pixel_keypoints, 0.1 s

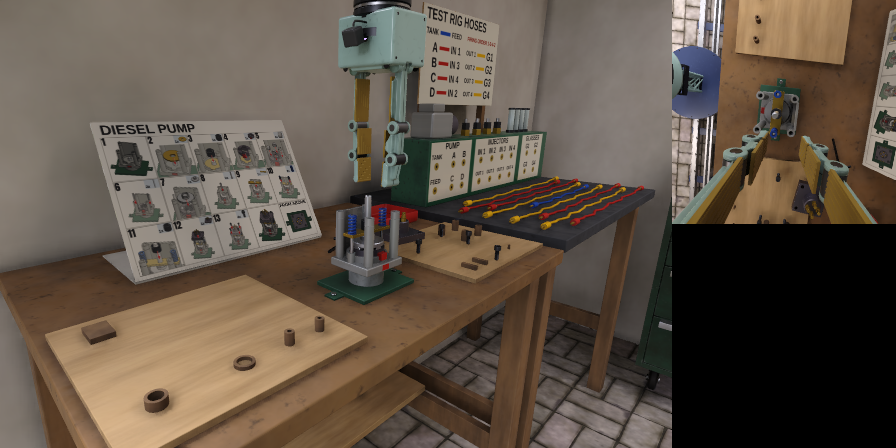R 69 -93 725, -1 97 26, -67 -20 71, 52. Camera 283, 1 -97 -26

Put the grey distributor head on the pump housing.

R550320581570426560526416594
